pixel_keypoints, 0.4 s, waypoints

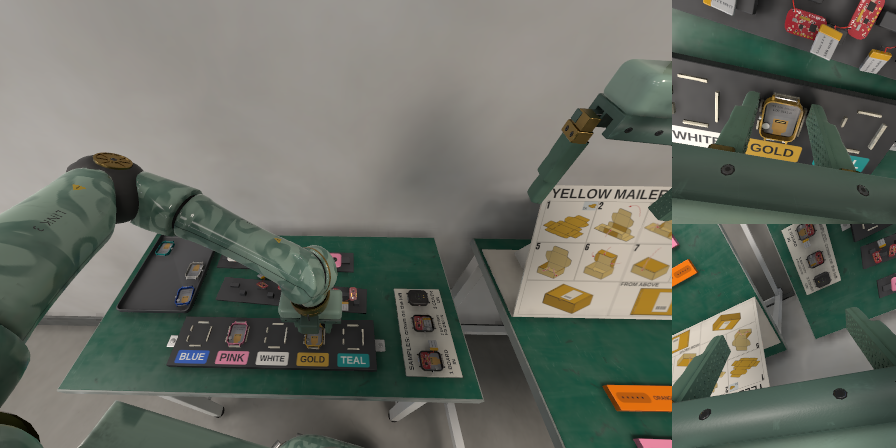R 282 -28 275, 0 68 74, -98 -16 15, 110. L -45 217 550, 0 68 74, 100 2 -2, 46. Base. Camera 583, 0 -68 -74

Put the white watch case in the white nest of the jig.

R874273501 L470605480490645483459644483 B500500500
